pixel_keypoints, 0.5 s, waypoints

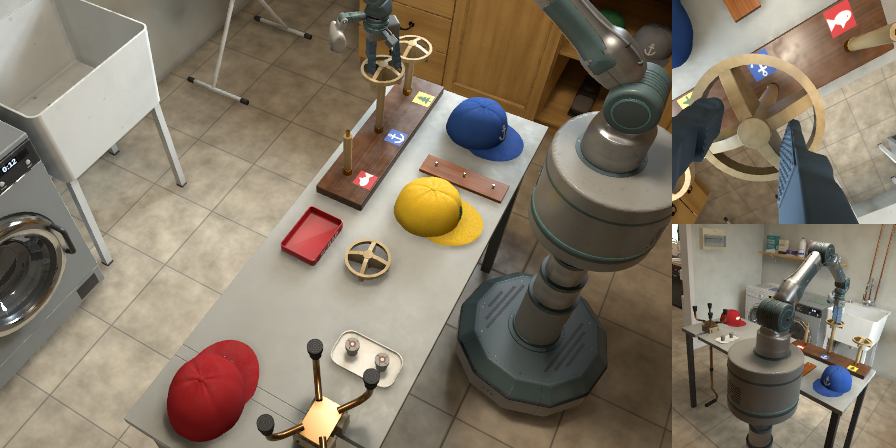R 106 -436 1768, 0 62 79, -97 21 -16, 56. Base. Camera 1422, 0 -61 -80

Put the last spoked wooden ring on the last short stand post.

R539199461550254464523260463
